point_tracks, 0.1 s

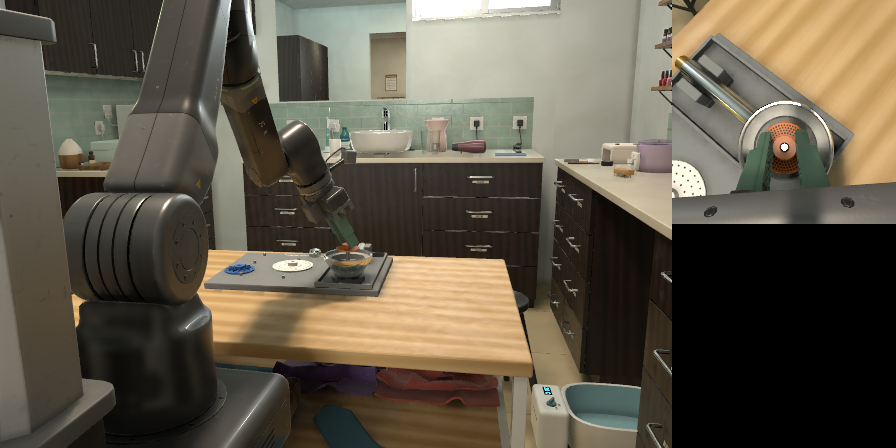R 24 31 1144, 45 78 42, 51 16 -84, 20. Base. Camera 360, -2 -98 -20
0: (319.1, 190.2, 1.093)
1: (341.6, 236.7, 1.161)
2: (352.2, 240.4, 1.127)
base: (0.000, 0.000, 0.000)

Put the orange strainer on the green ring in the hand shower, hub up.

0: (319.4, 193.1, 1.095)
1: (342.4, 239.6, 1.161)
2: (351.7, 242.9, 1.131)
